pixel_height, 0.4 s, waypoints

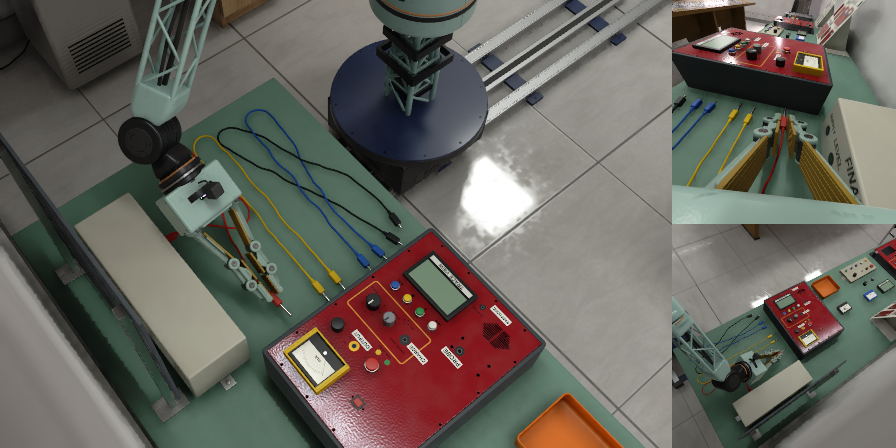R -117 1291 616, 58 56 -59, -71 -1 -71, 12. Base. Camera 1356, 1 87 50, 100 -1 0

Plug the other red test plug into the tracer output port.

R267273153525463534488 B500500500
